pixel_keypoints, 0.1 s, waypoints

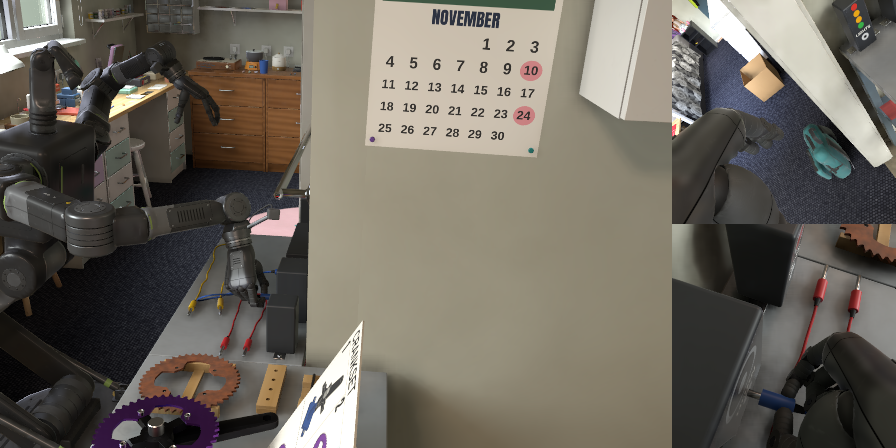R -163 174 1492, 38 73 56, -15 65 -75, 1, tips 17 35 105, 18 57 107, 6 46 62, -10 43 55, -22 42 51. L -433 -319 2019, -4 93 36, -100 -6 6, 96, tips 15 12 123, 21 -106 124, 4 -106 125, -13 -107 122, -28 -104 102. Base. Camera 1578, 4 -93 -36

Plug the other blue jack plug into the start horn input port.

R409557499435608497433615501t503516491i504485491m500499501r500500500l501499500 L359287500342344500378347500 B500500500
